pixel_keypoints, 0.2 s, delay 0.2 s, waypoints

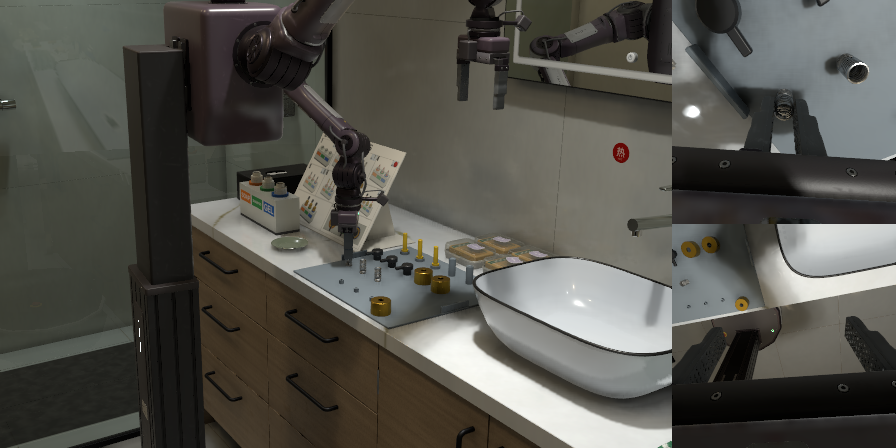R 283 -246 1657, 0 96 29, 44 26 -86, 110. L 32 75 2176, 0 96 29, -8 29 -95, 17. Base. Camera 746, 0 -96 -29

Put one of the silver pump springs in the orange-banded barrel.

R645220500 L511466499511535500511530497 B500500500
